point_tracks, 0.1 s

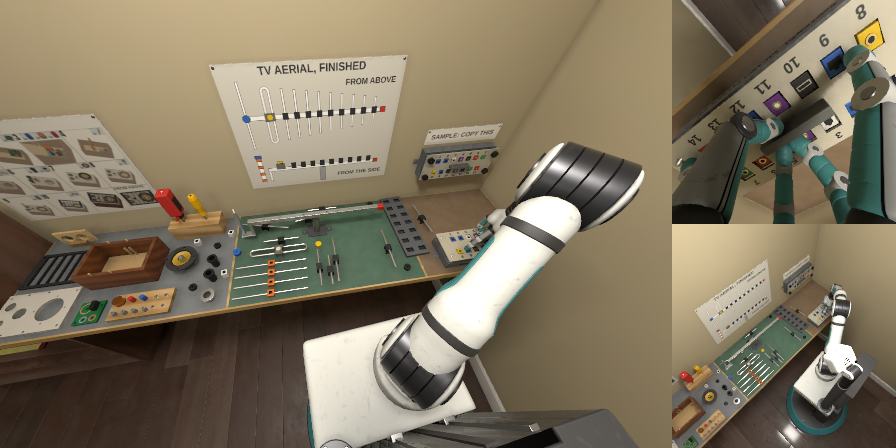R 558 52 850, -5 54 84, -16 -84 53, 10, tips 0 -15 146, 89 -29 145, 7 10 146, -7 10 145, -100 -33 140. Base. Camera 758, 0 -64 -77
0: (507.0, 219.2, 0.749)
1: (486.9, 240.5, 0.842)
2: (482.9, 233.6, 0.858)
3: (0.000, -0.015, 0.146)
4: (0.089, -0.029, 0.145)
5: (0.007, 0.010, 0.146)
6: (-0.007, 0.010, 0.145)
7: (-0.100, -0.033, 0.140)
base: (0.000, 0.000, 0.000)

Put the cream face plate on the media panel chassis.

0: (507.2, 219.2, 0.749)
1: (487.0, 240.6, 0.842)
2: (482.9, 233.5, 0.858)
3: (0.000, -0.015, 0.145)
5: (0.008, 0.010, 0.145)
6: (-0.008, 0.010, 0.144)
7: (-0.100, -0.032, 0.140)
